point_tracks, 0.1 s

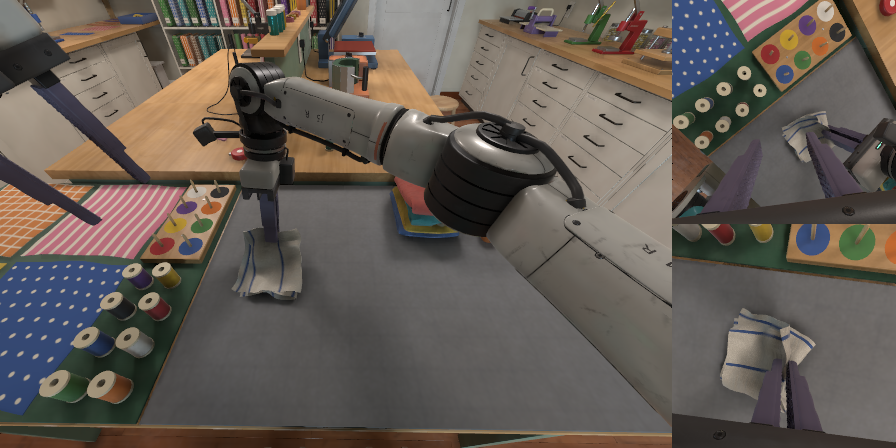R -128 19 499, -9 79 61, 0 -61 79, 7. L -267 -38 297, 14 56 82, 48 -76 43, 59. Base. Head 0 46. Camera 1257, 0 -70 -72
0: (266.5, 178.6, 0.426)
1: (269.8, 236.9, 0.488)
2: (272.6, 228.2, 0.510)
10: (-21.7, 91.0, 0.198)
11: (137.7, 168.9, 0.314)
12: (79.6, 215.6, 0.280)
base: (0.000, 0.000, 0.000)
head: (-0.001, 0.798)

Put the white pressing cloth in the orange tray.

0: (262.7, 172.8, 0.408)
1: (267.7, 233.1, 0.473)
2: (270.4, 224.2, 0.493)
10: (-22.0, 91.1, 0.198)
11: (137.6, 168.9, 0.314)
12: (79.4, 215.7, 0.280)
head: (-0.001, 0.800)
